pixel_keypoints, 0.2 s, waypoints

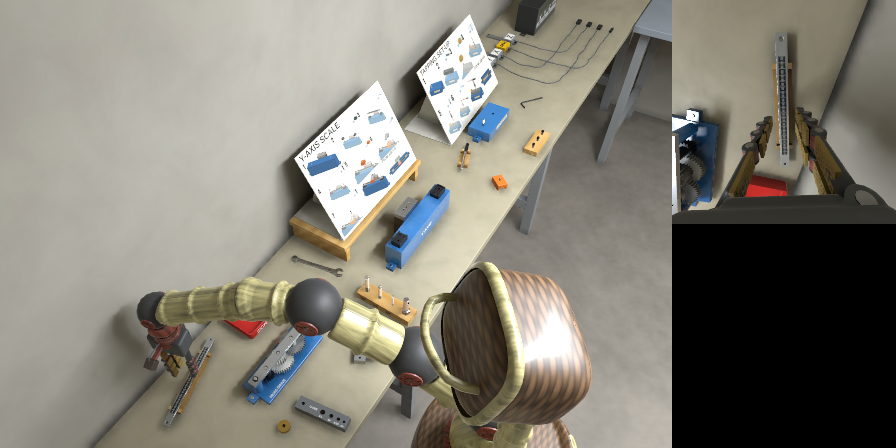R -393 375 1572, 5 65 76, -95 -20 23, 37. Base. Camera 1472, -7 -66 -75

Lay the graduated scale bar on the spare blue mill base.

R339683507361722506341713507 B500501500
